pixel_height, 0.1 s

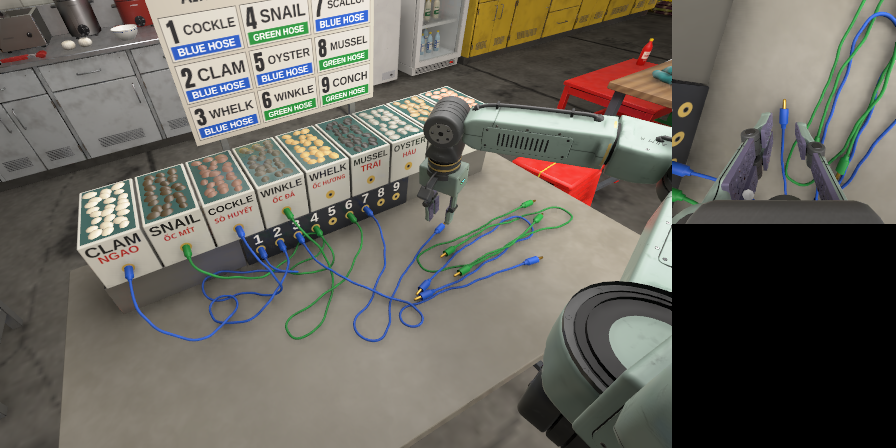R 207 543 630, 11 98 14, 76 0 -64, 29. Base. Camera 608, -4 67 75, 100 6 0

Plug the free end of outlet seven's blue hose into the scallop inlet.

R439215057500501500500 B500500500
